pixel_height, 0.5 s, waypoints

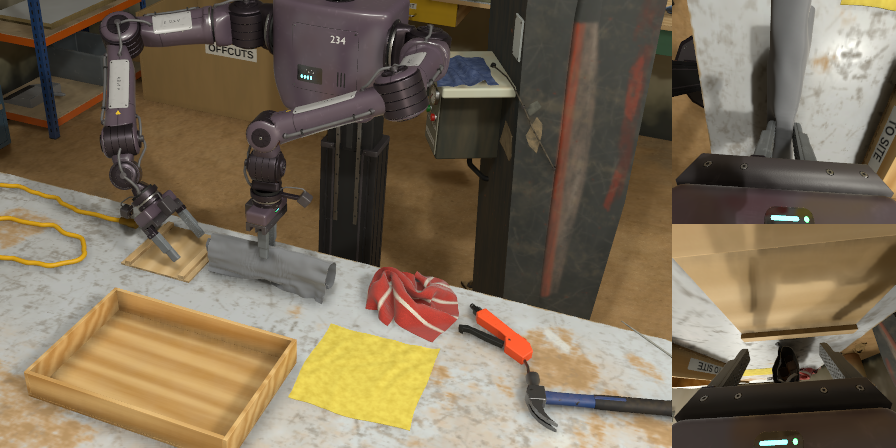R -308 1060 1609, 65 71 -26, 37 0 93, 100. L -117 1018 1534, 0 100 -1, -37 0 -93, 23. Base. Camera 1114, 2 53 85, 100 -3 0

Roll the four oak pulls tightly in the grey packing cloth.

R177254046500500500500 L257261091500500500497
